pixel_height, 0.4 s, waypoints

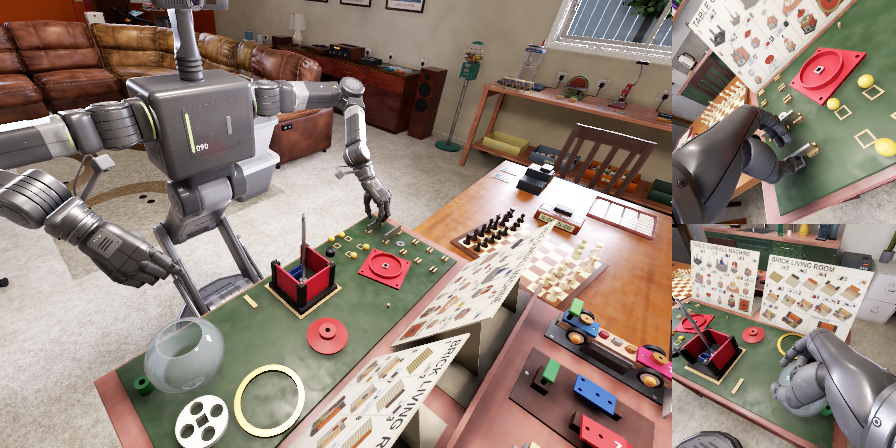R -287 439 434, 35 84 42, 78 -1 -63, 14, tips 15 26 124, 15 68 126, 6 43 74, -10 41 66, -21 39 59. L 174 614 879, 7 100 0, -72 5 69, 21, tips 15 -28 124, 24 -64 125, 6 -65 125, -10 -40 66, -22 -39 60. Base. Camera 680, 4 59 80, 100 -7 0

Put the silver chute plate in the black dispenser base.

R170264240500500501501t500500500i500500500m500500500r500500500l500501499 L372221047501500501489t500494500i500507500m500507500r500500499l500500500 B500500500
